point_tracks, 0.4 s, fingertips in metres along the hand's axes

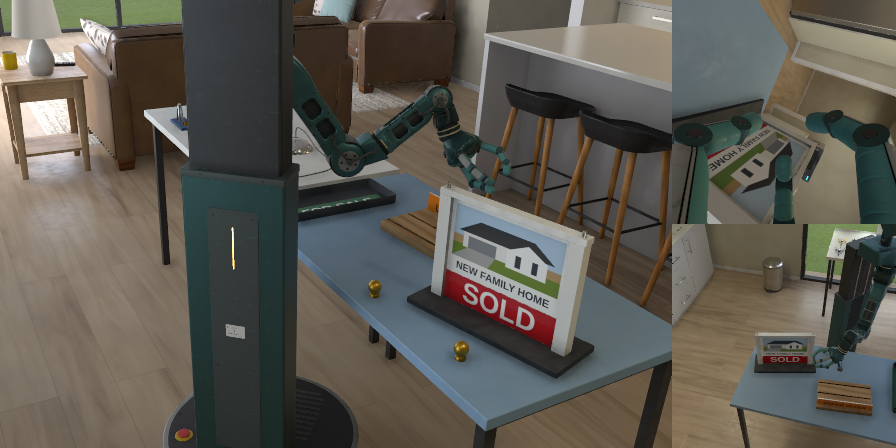R 382 -106 1792, 63 68 -37, 17 -58 -79, 50, tips 0 -33 152, 29 17 152, -29 17 152. Base. Camera 890, 3 -91 -41
0: (459.2, 146.6, 1.836)
1: (488.9, 187.9, 1.820)
2: (498.8, 169.6, 1.765)
3 thumb: (0.000, -0.033, 0.152)
4 index: (0.029, 0.017, 0.152)
5 middle: (-0.029, 0.017, 0.152)
base: (0.000, 0.000, 0.000)

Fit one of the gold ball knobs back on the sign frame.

0: (436.1, 162.8, 1.836)
1: (471.8, 197.8, 1.850)
2: (485.8, 176.4, 1.809)
4 index: (0.029, 0.016, 0.152)
5 middle: (-0.029, 0.016, 0.152)
